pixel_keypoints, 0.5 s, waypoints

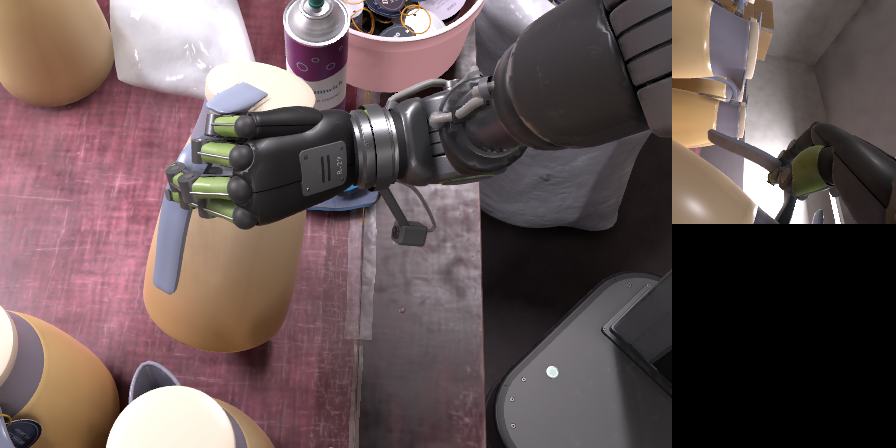R -114 -33 627, -91 -11 40, -41 38 -83, 2, tips 21 38 113, 23 59 112, 7 55 111, -12 48 56, -25 45 51. Camera 845, 2 -42 -91

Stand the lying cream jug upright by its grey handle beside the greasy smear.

R489481534342481499335503508t499539476i499482492m498493496r500500500l500500500
